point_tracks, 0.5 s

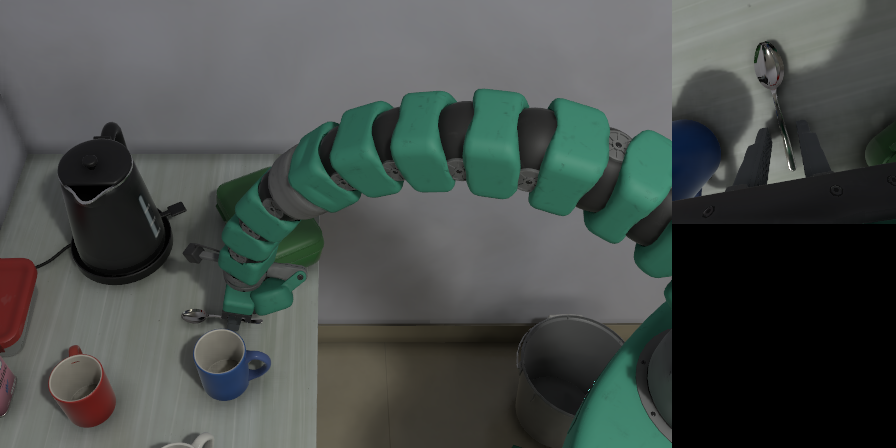R -171 154 1244, -22 61 76, 4 -78 63, 28. Camera 1083, 0 -63 -78
0: (242.5, 274.4, 1.152)
1: (232.2, 326.1, 1.229)
2: (235.9, 301.8, 1.259)

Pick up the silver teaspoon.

0: (242.7, 276.2, 1.157)
1: (232.5, 327.5, 1.234)
2: (236.1, 303.2, 1.264)
